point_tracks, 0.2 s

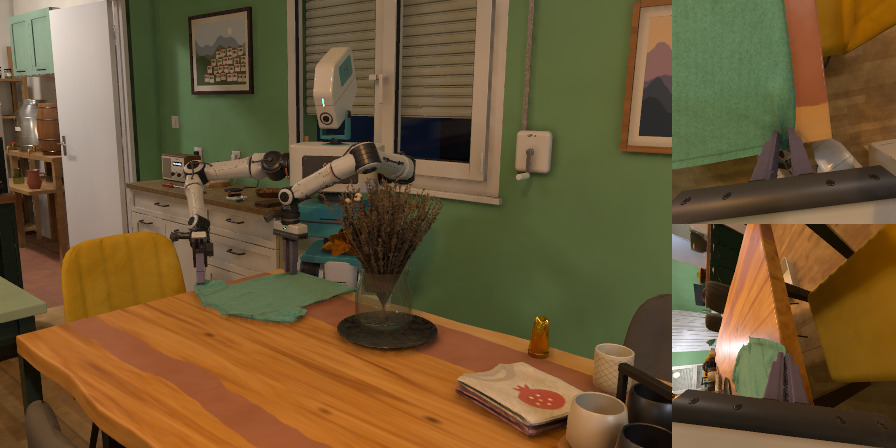R -432 187 1938, 17 71 -68, -12 70 70, 3. L -154 159 2073, 0 98 20, -69 -15 71, 17. Base. Camera 1342, 0 -98 -20
0: (198.9, 253.4, 2.020)
1: (199.6, 279.1, 1.930)
2: (199.8, 283.7, 1.946)
10: (289.4, 235.1, 2.048)
11: (286.4, 268.3, 2.086)
12: (293.3, 270.5, 2.060)
base: (0.000, 0.000, 0.000)

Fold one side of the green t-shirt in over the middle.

0: (198.9, 253.5, 2.020)
1: (199.6, 279.5, 1.931)
2: (199.8, 283.5, 1.945)
10: (289.8, 235.8, 2.048)
11: (287.3, 269.1, 2.083)
12: (293.3, 271.0, 2.061)
